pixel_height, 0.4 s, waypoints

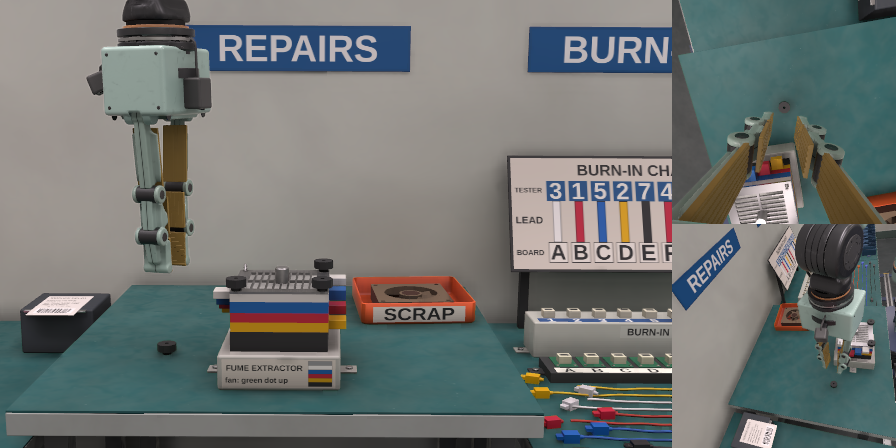R -206 202 998, 2 100 -1, 29 0 96, 32. Base. Camera 334, 0 17 99, 100 0 0

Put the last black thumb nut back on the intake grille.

R165329030501466502500 B500500500
